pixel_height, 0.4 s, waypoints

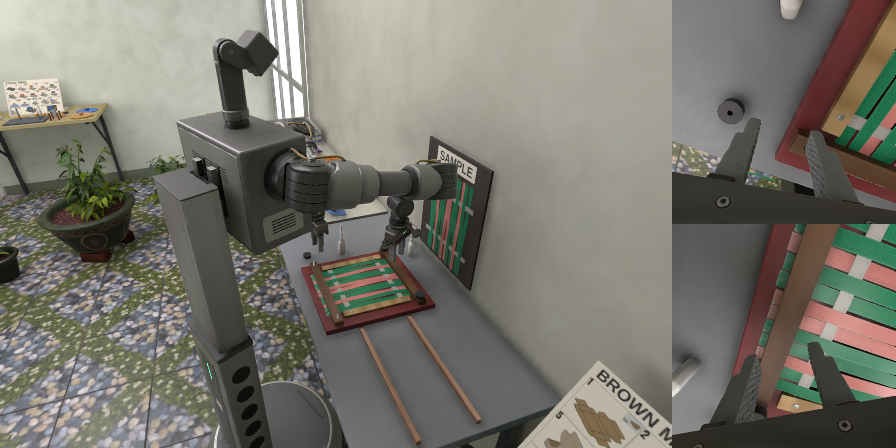R 201 818 1154, 0 100 0, -65 0 -76, 44. L -92 817 1227, 0 100 0, 47 0 -88, 44. Base. Camera 908, -1 51 86, 100 3 0

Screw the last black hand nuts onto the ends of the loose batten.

R396254091500500500500 L316245091 B514501608
